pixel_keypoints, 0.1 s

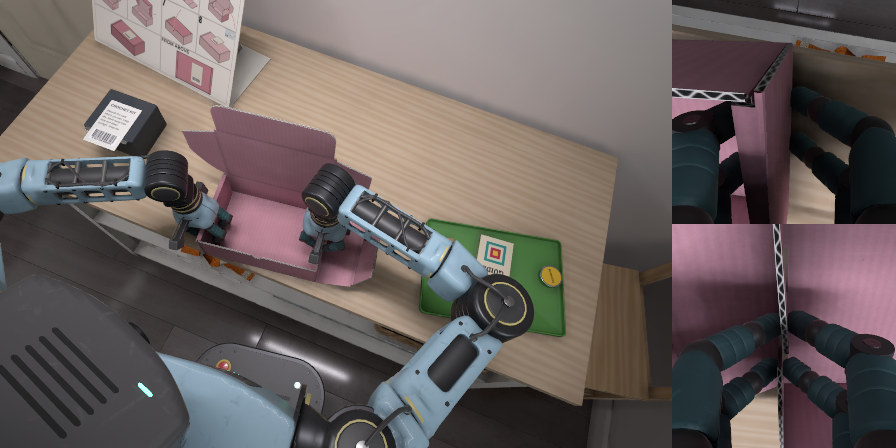R -24 32 865, -6 38 92, -97 -24 4, 0, tips 17 -7 130, 19 9 130, -19 5 129, -19 -10 129. L -265 13 890, 8 41 91, -97 -19 17, 5, tips 19 10 130, 19 -11 131, -19 -11 130, -19 10 130. Base. Camera 862, 6 -38 -92

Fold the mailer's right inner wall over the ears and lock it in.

R491488505494525504482519504t500495500i500505500m500505500r500495500 L355469499373506499381508500t500494498i500511495m500510496r500490495 B500500500
